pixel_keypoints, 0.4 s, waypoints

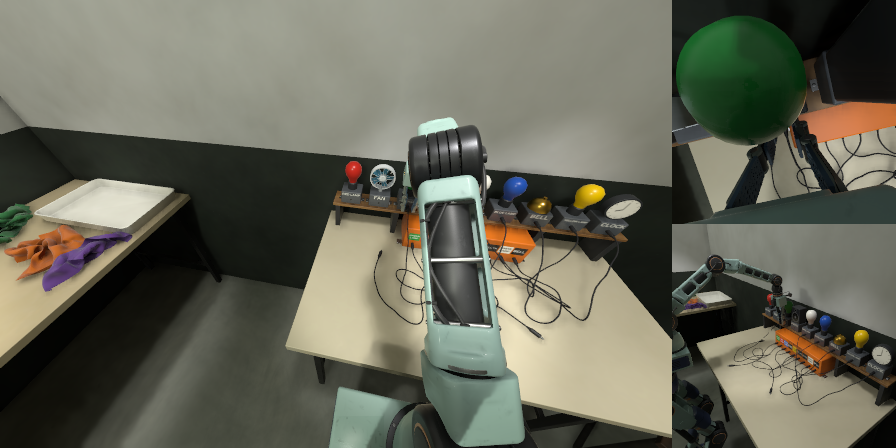R 275 -66 845, 3 61 79, 98 14 -14, 26. Base. Camera 1513, 0 -73 -68

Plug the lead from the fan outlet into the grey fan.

R577433453563468459575471457 B500500500
